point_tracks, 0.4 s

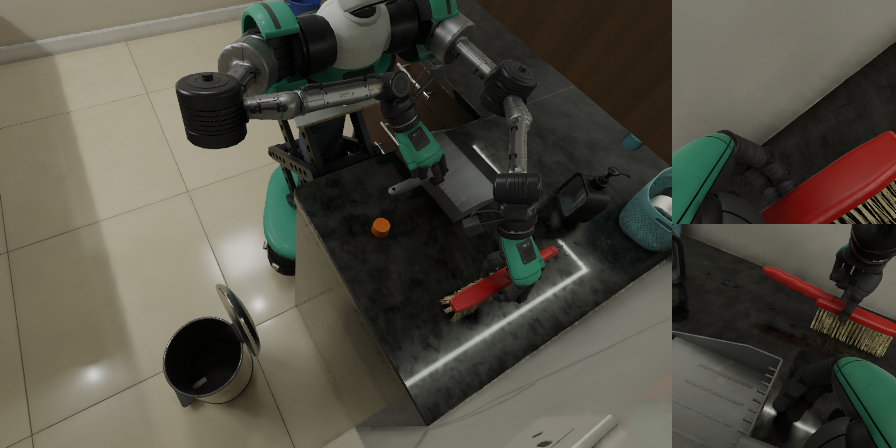R 210 -132 811, 21 31 93, 53 77 -37, 49, tips 15 15 124, 24 78 126, 6 79 125, -10 40 66, -22 39 59. L 321 123 714, -10 50 86, -47 -79 40, 30, tips 15 -23 124, 24 -68 125, 6 -68 125, -10 -40 59, -21 -40 53. Camera 1573, 11 -50 -86
0: (427.7, 138.5, 0.700)
1: (416.9, 155.7, 0.824)
2: (435.4, 176.7, 0.798)
3: (0.015, 0.015, 0.124)
4: (0.024, 0.078, 0.126)
5: (0.006, 0.079, 0.125)
6: (-0.010, 0.040, 0.066)
7: (-0.022, 0.039, 0.059)
10: (526.6, 259.4, 0.611)
11: (484.8, 273.2, 0.724)
12: (500.9, 294.2, 0.704)
13: (0.015, -0.023, 0.124)
14: (0.024, -0.068, 0.125)
15: (0.006, -0.068, 0.125)
16: (-0.010, -0.040, 0.059)
17: (-0.021, -0.040, 0.053)

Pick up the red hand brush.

0: (424.0, 148.2, 0.731)
1: (415.6, 165.1, 0.853)
2: (430.2, 181.9, 0.832)
3: (0.015, 0.018, 0.124)
4: (0.024, 0.074, 0.126)
5: (0.006, 0.075, 0.125)
6: (-0.011, 0.040, 0.066)
10: (542.8, 243.9, 0.579)
11: (500.1, 263.4, 0.690)
12: (510.1, 279.7, 0.675)
13: (0.017, -0.052, 0.115)
14: (0.021, -0.053, 0.121)
15: (0.005, -0.054, 0.120)
16: (-0.010, -0.041, 0.057)
17: (-0.021, -0.041, 0.051)
